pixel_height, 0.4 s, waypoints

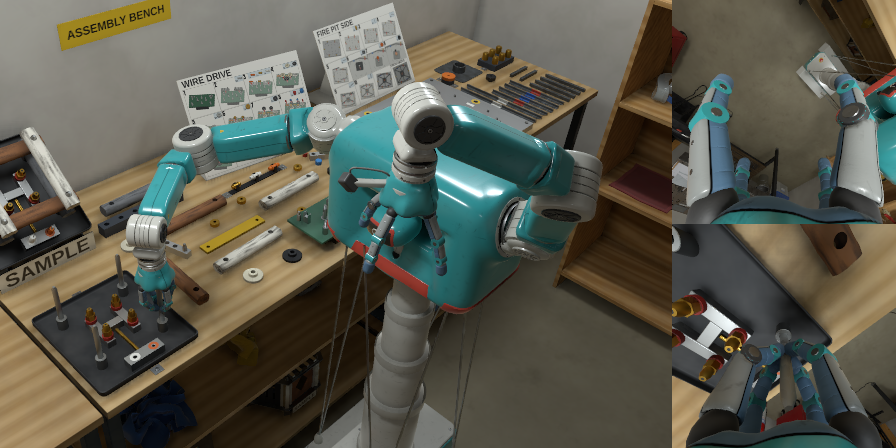R -325 1157 1152, 3 100 2, 72 -1 -69, 5, tips 0 -8 123, 10 0 123, 0 11 123, -9 0 122. L 138 664 809, 0 100 0, -73 0 69, 126, tips 0 73 123, 73 0 123, 0 -73 123, -73 0 123. Base. Camera 1240, 4 62 79, 100 -6 0

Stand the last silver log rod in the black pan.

R159305077500500500495t501521486i469502475m503470477r528502478 L401243576 B500500500
